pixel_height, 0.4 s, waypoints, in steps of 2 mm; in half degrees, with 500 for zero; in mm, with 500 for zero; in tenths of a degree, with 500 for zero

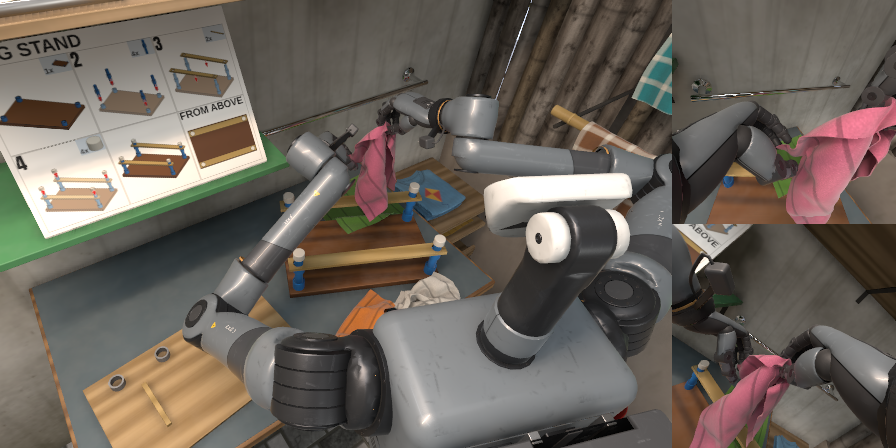R 153 535 812, -25 90 35, -54 -43 73, 0, tips 16 55 119, 25 67 124, 6 69 123, -14 66 121. L 70 632 836, 64 71 31, 44 0 -90, 27, tips 17 -24 123, 25 -66 125, 6 -68 124, -14 -65 121. Base. Camera 1730, 5 71 70, 100 -7 0

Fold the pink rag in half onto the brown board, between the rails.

R389131598t504517491i499487496m500494498r500500500 L347159549500500500488t500494500i500507500m500506500r500508500
